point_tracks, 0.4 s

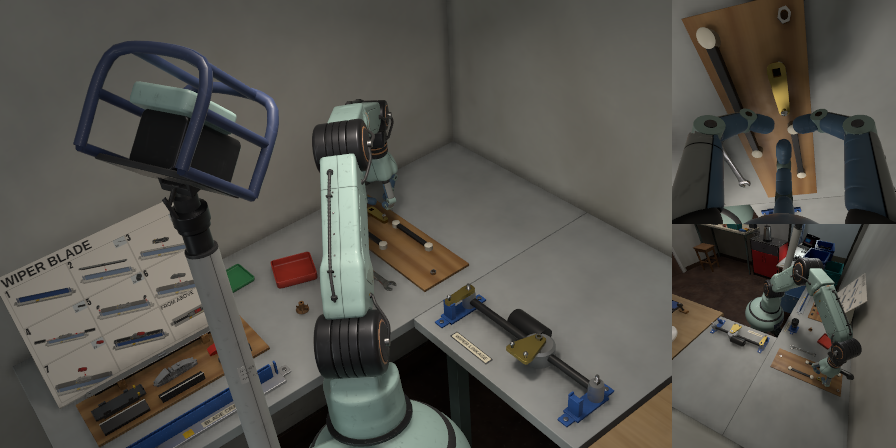R 116 -52 2006, 14 80 59, 99 -5 -16, 24, tips 0 -20 133, 18 10 133, -17 10 132. Base. Camera 1227, -13 -79 -59
0: (376.1, 162.2, 1.935)
1: (372.4, 202.8, 2.009)
2: (389.8, 201.8, 2.002)
3: (0.000, -0.020, 0.133)
4: (0.018, 0.010, 0.133)
5: (-0.017, 0.010, 0.132)
base: (0.000, 0.000, 0.000)

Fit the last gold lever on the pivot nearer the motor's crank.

0: (378.1, 169.8, 1.946)
1: (373.9, 209.6, 2.021)
2: (391.3, 208.6, 2.015)
5: (-0.018, 0.010, 0.133)
